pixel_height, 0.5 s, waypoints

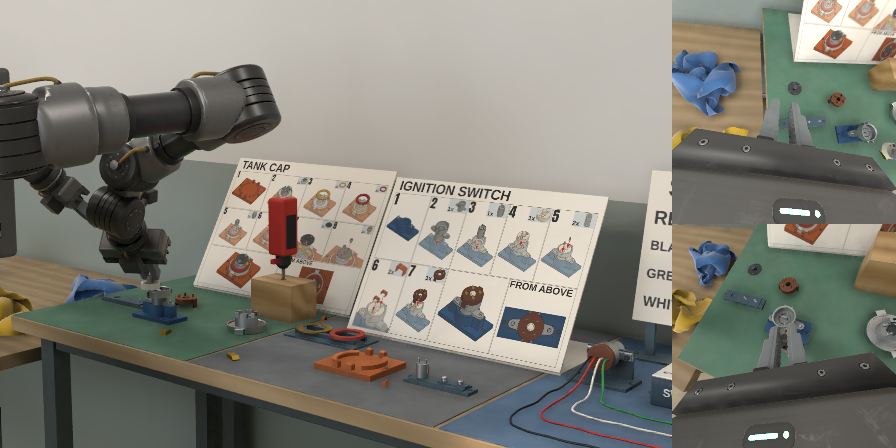R -335 392 1864, 12 64 76, 99 -1 -16, 11. L -478 333 2081, 57 70 44, 61 0 -79, 14. Base. Camera 491, 0 16 99, 100 -1 0

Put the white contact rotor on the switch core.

R158268096500500500489 L096220158 B500500500
